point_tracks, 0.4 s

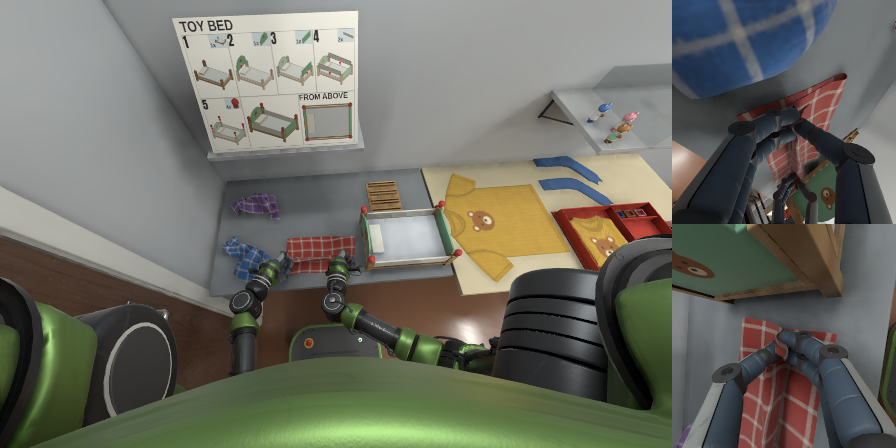R 49 133 906, 32 -18 93, 26 96 9, 0, tips 0 -8 145, 12 4 147, -12 4 147. L -179 155 906, 34 -7 94, 11 -99 -12, 0, tips 0 19 143, 12 7 143, -12 7 143. Base. Camera 894, 0 -47 -88
0: (338.2, 269.9, 0.794)
1: (347.3, 256.0, 0.905)
2: (348.6, 261.0, 0.907)
3: (0.000, -0.008, 0.145)
4: (0.012, 0.004, 0.147)
5: (-0.012, 0.004, 0.147)
10: (268.3, 272.8, 0.793)
11: (287.6, 261.6, 0.905)
12: (287.1, 266.8, 0.907)
13: (0.000, 0.019, 0.143)
14: (0.012, 0.007, 0.143)
15: (-0.012, 0.007, 0.143)
base: (0.000, 0.000, 0.000)

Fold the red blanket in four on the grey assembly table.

0: (337.7, 267.4, 0.799)
1: (347.2, 255.7, 0.911)
2: (348.5, 260.9, 0.912)
3: (0.000, 0.014, 0.134)
4: (0.012, -0.016, 0.137)
5: (-0.012, -0.014, 0.138)
10: (269.3, 268.3, 0.801)
11: (287.9, 259.5, 0.914)
12: (287.3, 264.6, 0.915)
13: (0.000, 0.007, 0.138)
14: (0.012, 0.015, 0.138)
15: (-0.012, 0.015, 0.138)
